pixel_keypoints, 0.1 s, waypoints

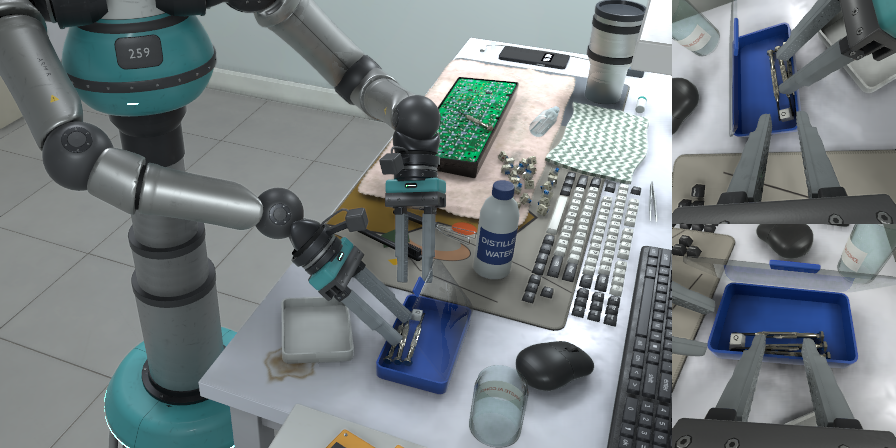R 86 141 1051, 72 68 15, -35 54 -77, 39. L 114 73 1092, -2 100 -7, -90 1 43, 26. Camera 741, 0 -82 -57

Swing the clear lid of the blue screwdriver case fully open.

R498567503565632505552675501 L592442479576567478607568478
